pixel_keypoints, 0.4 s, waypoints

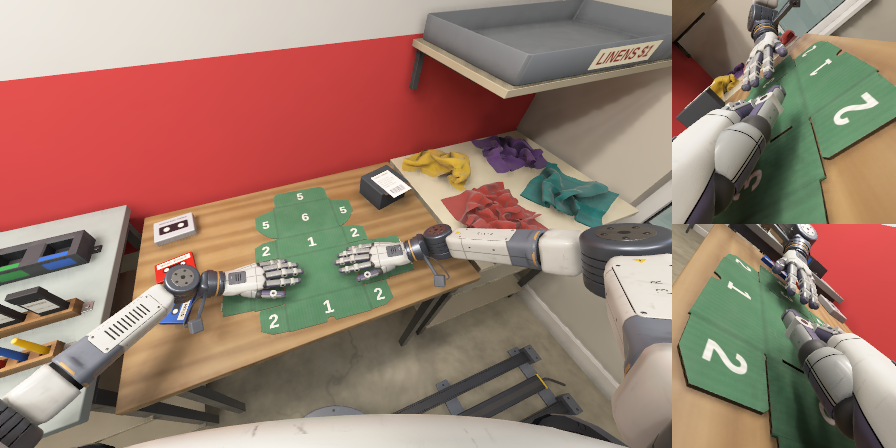R 91 149 743, -42 60 68, -91 -23 -35, 28, tips 56 104 74, 26 141 101, 4 153 102, -18 145 97, -39 120 88. L -174 193 707, 41 49 77, -87 48 15, 28, tips 56 -104 74, 26 -141 100, 5 -153 102, -18 -145 97, -40 -120 89. Base. Camera 1379, 0 -65 -76

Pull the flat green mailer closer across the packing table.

R552551527534584522523580527t497501500i500502497m500499501r500500500l500503496 L410589531t500500500i500498497m500500500r500500500l499497496 B500500500
